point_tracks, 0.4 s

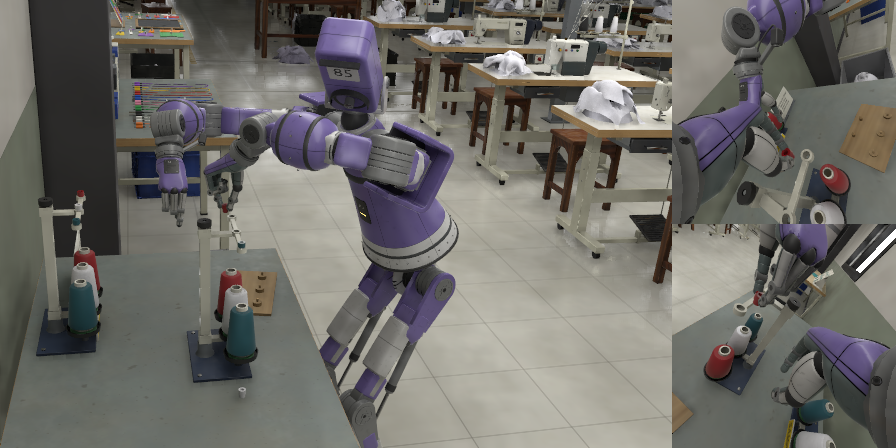R -368 -15 1856, -5 93 37, 24 37 -90, 16, tips 15 25 124, 16 68 126, 6 44 74, -10 40 66. L -250 -45 1796, -5 93 37, 86 23 -46, 2, tips 16 -36 124, 16 -62 125, 7 -45 63, -10 -43 55. Base. Camera 985, 6 -93 -37
0: (176.6, 167.5, 1.811)
1: (177.1, 213.6, 1.872)
2: (178.0, 219.2, 1.840)
3: (0.015, 0.025, 0.124)
4: (0.016, 0.068, 0.126)
5: (0.006, 0.044, 0.074)
6: (-0.010, 0.040, 0.066)
10: (224.7, 152.3, 1.751)
11: (228.5, 204.2, 1.790)
12: (220.8, 202.1, 1.801)
13: (0.016, -0.036, 0.124)
14: (0.016, -0.062, 0.125)
15: (0.007, -0.045, 0.063)
16: (-0.010, -0.043, 0.055)
base: (0.000, 0.000, 0.000)

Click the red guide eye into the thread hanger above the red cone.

0: (176.5, 167.5, 1.811)
1: (177.1, 213.6, 1.871)
2: (178.0, 219.1, 1.840)
4: (0.015, 0.068, 0.126)
5: (0.007, 0.044, 0.074)
10: (231.4, 154.8, 1.761)
11: (233.9, 205.4, 1.807)
12: (227.0, 203.1, 1.816)
13: (0.018, -0.049, 0.120)
14: (0.017, -0.049, 0.121)
16: (-0.010, -0.042, 0.056)
